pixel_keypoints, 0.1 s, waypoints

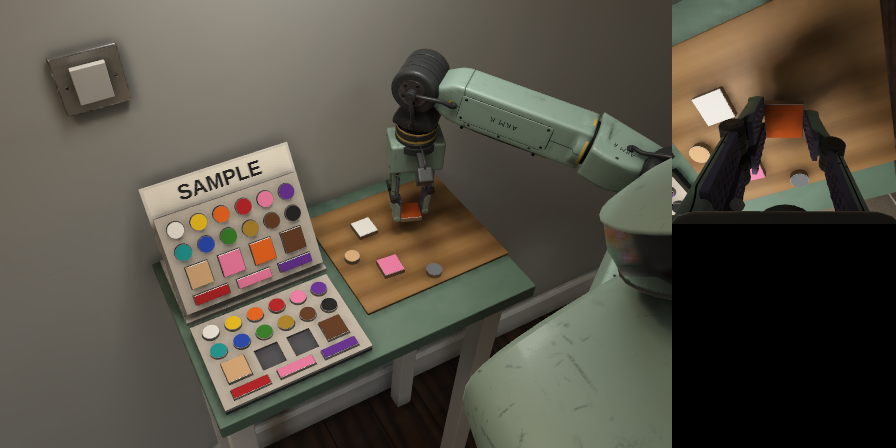R 125 -34 1110, 2 69 72, 99 -9 6, 35. Base. Camera 833, -1 -70 -72

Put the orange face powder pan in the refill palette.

R521471412506559415534548421 B500500500
